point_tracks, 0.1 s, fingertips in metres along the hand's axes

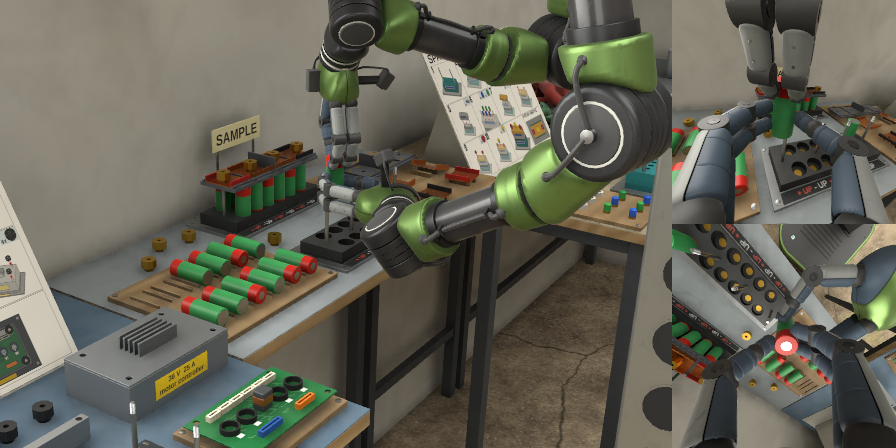R 0 -103 1445, -2 93 37, 32 35 -88, 17, tips 0 -17 145, 12 15 147, -12 19 147. L 5 -60 1450, -59 -30 75, 81 -20 55, 21, tips 0 19 145, 12 -19 146, -12 -19 146. Base. Camera 1463, 2 -93 -37
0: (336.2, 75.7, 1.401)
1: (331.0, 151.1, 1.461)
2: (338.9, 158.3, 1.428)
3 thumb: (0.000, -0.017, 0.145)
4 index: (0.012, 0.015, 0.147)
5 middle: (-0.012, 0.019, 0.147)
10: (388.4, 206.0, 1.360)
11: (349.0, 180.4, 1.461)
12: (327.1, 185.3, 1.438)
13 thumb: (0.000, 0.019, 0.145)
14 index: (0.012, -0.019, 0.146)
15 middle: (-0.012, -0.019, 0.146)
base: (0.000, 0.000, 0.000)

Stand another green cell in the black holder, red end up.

0: (336.2, 75.6, 1.401)
1: (332.5, 152.3, 1.454)
2: (337.2, 156.6, 1.435)
3 thumb: (0.000, -0.009, 0.142)
4 index: (0.012, 0.008, 0.144)
5 middle: (-0.012, 0.012, 0.145)
10: (388.6, 205.9, 1.360)
11: (349.9, 180.2, 1.462)
12: (326.2, 185.6, 1.437)
13 thumb: (0.000, 0.021, 0.145)
14 index: (0.012, -0.021, 0.146)
15 middle: (-0.012, -0.022, 0.146)
